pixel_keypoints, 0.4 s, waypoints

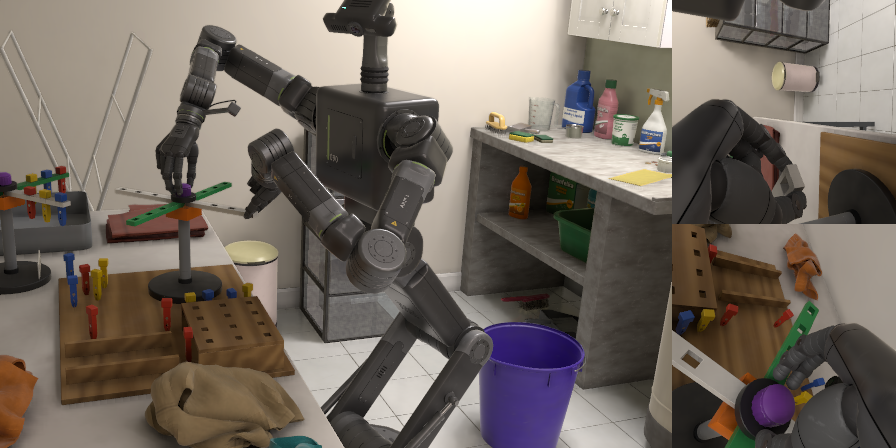R -346 -87 1791, -3 95 30, -33 28 -90, 44, tips 15 17 124, 23 76 125, 6 76 125, -10 40 66, -22 39 59. L -182 -27 1731, -56 69 47, -41 26 -87, 9, tips 15 -30 124, 15 -62 125, 7 -45 62, -10 -43 56, -22 -42 51. Base. Camera 1542, 4 -95 -30

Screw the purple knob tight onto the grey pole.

R346363500353437498341445502t500505500i500496500m500495500r500501499l500500500 L445422500414482502419479498t501489497i502511497m500500500r500500500l500500500 B500500500
